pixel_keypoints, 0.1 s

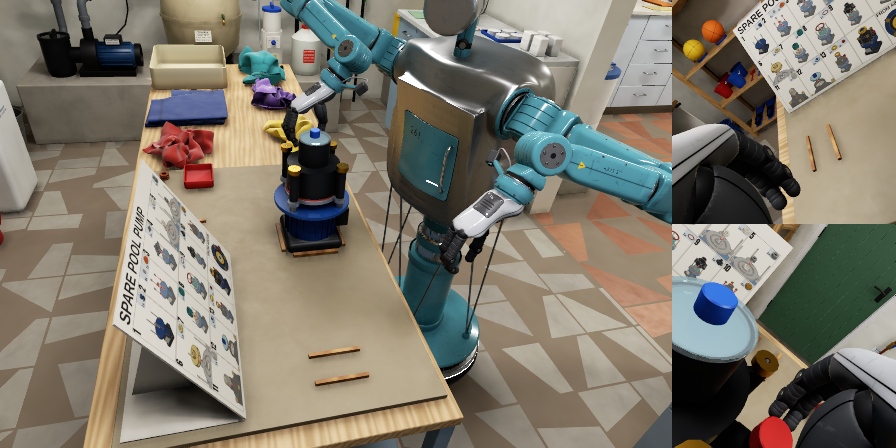R -73 -203 1121, -7 84 54, -97 7 -24, 36, tips 15 21 124, 24 72 126, 7 72 125. L 221 64 822, -8 80 59, 83 -28 48, 31, tips 15 -24 124, 24 -70 126, 6 -70 125. Base. Camera 735, 7 -80 -59

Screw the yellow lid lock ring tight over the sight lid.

R470290493480365495455366493t500497500i500502500m500503500 Lt500500500i500500500m500501500 B500500500
